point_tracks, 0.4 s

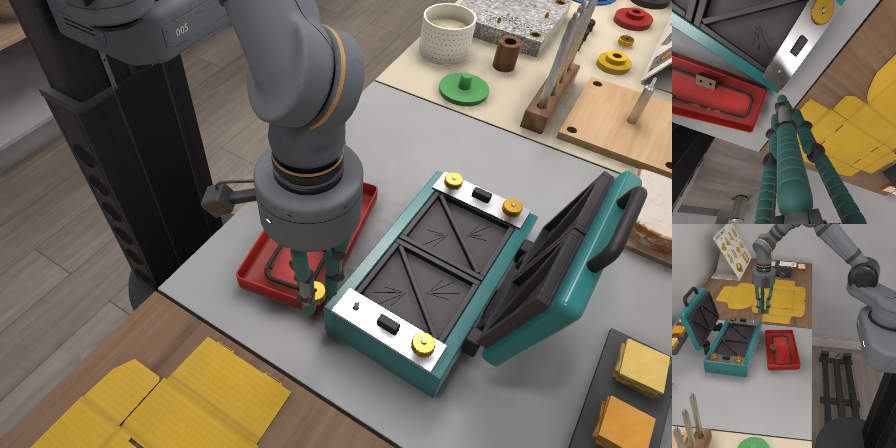R -26 78 621, -1 64 77, 69 56 -47, 25. Base. Camera 647, 1 -64 -77
0: (310.2, 224.0, 0.529)
1: (301.0, 277.0, 0.631)
2: (326.1, 300.3, 0.610)
base: (0.000, 0.000, 0.000)

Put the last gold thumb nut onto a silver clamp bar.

0: (352.2, 222.0, 0.534)
1: (334.9, 283.9, 0.628)
2: (364.2, 287.8, 0.624)
